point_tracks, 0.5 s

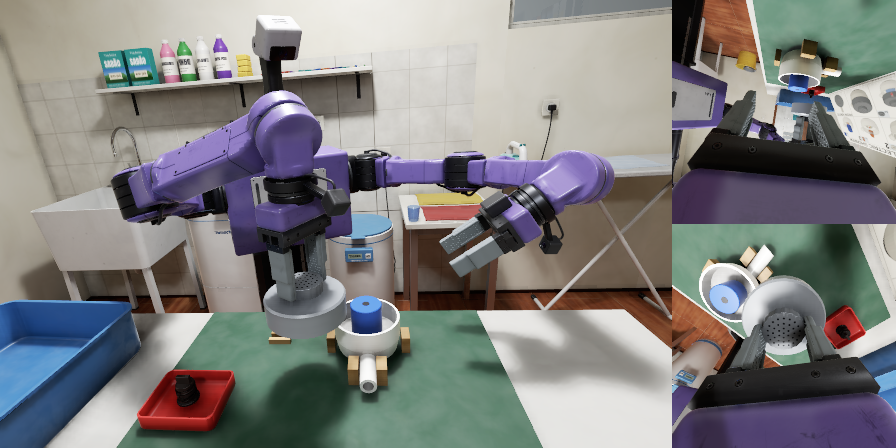R -48 81 506, 7 94 34, -61 31 -73, 54. L 197 51 586, -77 57 28, -9 34 -94, 75. Base. Camera 1281, -7 -94 -33
0: (291.9, 198.9, 0.465)
1: (318.0, 269.0, 0.533)
2: (282.9, 291.1, 0.479)
10: (520.5, 211.7, 0.552)
11: (460.9, 266.5, 0.541)
12: (447.9, 242.2, 0.630)
base: (0.000, 0.000, 0.000)

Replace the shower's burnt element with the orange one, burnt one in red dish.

0: (357.8, 197.0, 0.522)
1: (353.7, 262.0, 0.591)
2: (370.4, 278.4, 0.533)
10: (520.9, 211.8, 0.552)
11: (461.2, 266.6, 0.541)
12: (448.2, 242.3, 0.630)
